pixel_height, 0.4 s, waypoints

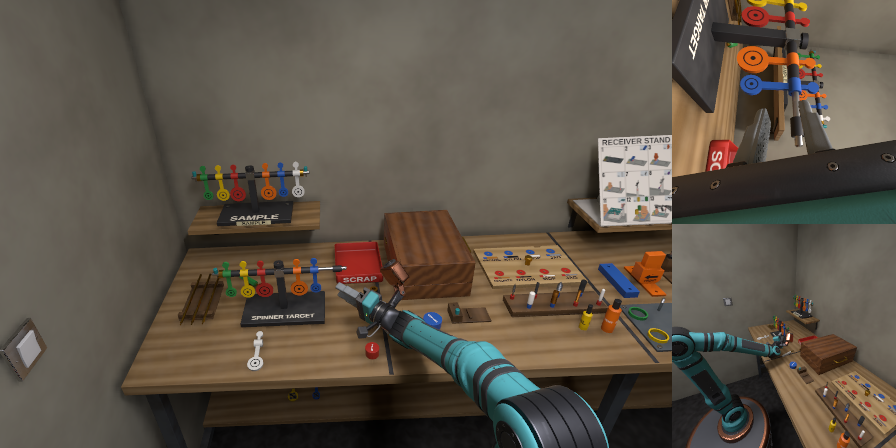R -16 809 960, -79 -12 61, -11 -94 -32, 33. Base. Camera 939, -2 52 86, 100 4 0

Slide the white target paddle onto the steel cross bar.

R318304114475488451500 B500500500
